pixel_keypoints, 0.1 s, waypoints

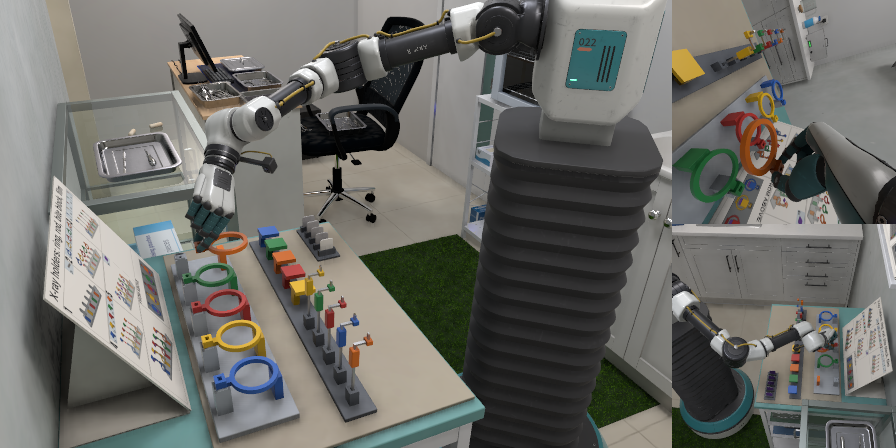R -248 33 1034, -50 85 19, 39 41 -83, 5, tips 16 32 124, 16 60 126, 7 45 63, -10 43 56, -22 41 51. Base. Camera 686, -1 -88 -48

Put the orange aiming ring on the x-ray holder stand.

R380447566352523563354529568t501514495i502485495m500500500r500500500l500500500 B500500500
